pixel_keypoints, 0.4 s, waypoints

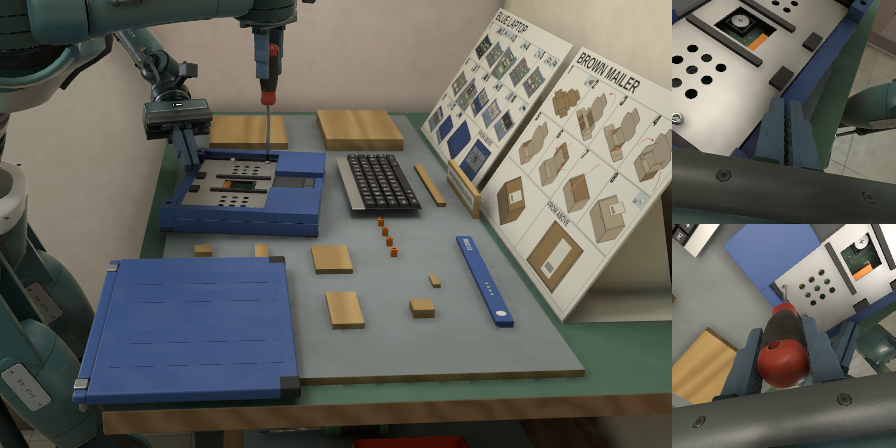R -111 -257 1453, -3 93 37, -42 32 -85, 33. L -244 -104 1466, 32 81 -49, -91 13 -39, 3. Base. Camera 506, 3 -93 -37

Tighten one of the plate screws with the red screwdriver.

R433162500444271487421271514 L339330502347413502363409503 B500500500
